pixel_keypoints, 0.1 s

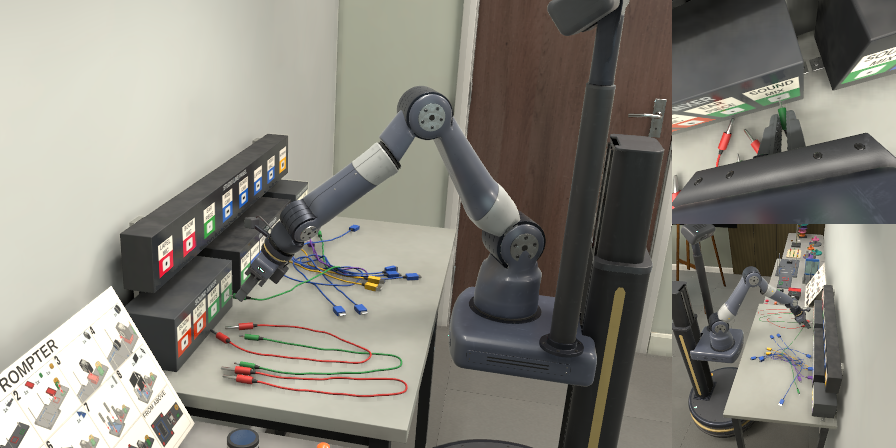R -204 152 1635, -59 71 39, 22 -32 92, 10. Base. Camera 758, 3 -94 -34

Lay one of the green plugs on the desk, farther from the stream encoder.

R434544501401604504405597498 B500500500
